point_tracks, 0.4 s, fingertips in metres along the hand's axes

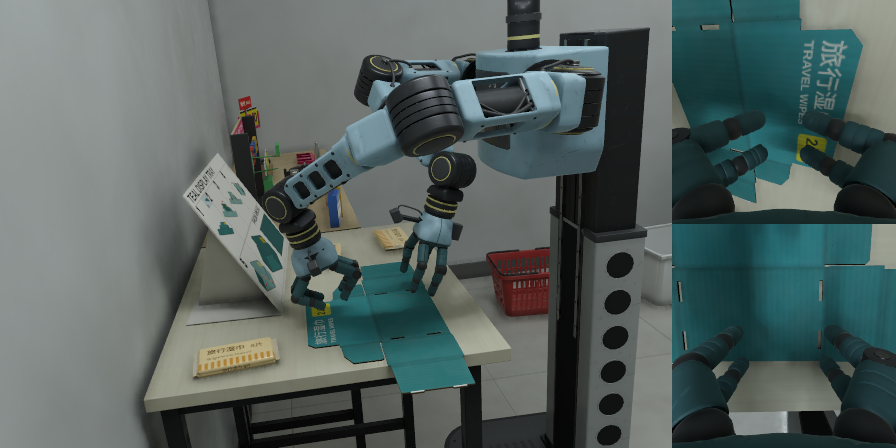R 161 105 1096, -25 93 28, -8 -31 95, 75, tips 19 -46 131, 19 46 131, -19 46 131, -19 -46 131. L -2 148 1047, 38 87 32, -92 39 4, 29, tips 19 22 110, 19 -23 110, -19 -23 110, -19 23 111. Base. Camera 507, -10 -95 -31
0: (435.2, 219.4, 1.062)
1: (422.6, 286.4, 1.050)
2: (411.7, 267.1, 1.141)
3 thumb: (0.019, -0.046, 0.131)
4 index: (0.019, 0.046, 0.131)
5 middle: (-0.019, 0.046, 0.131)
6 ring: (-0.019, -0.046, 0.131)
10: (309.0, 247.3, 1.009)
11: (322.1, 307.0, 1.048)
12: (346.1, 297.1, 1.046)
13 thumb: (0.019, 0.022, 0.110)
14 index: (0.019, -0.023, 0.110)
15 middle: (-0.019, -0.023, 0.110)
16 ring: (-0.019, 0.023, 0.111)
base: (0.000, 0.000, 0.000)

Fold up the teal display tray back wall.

0: (430.1, 234.7, 1.072)
1: (417.6, 301.1, 1.060)
2: (407.2, 280.8, 1.151)
4 index: (0.019, 0.045, 0.131)
5 middle: (-0.019, 0.045, 0.131)
6 ring: (-0.019, -0.045, 0.131)
10: (282.1, 267.5, 1.019)
11: (303.8, 323.3, 1.057)
12: (319.9, 315.5, 1.055)
13 thumb: (0.019, 0.015, 0.105)
14 index: (0.019, -0.012, 0.104)
15 middle: (-0.019, -0.012, 0.104)
16 ring: (-0.019, 0.012, 0.104)
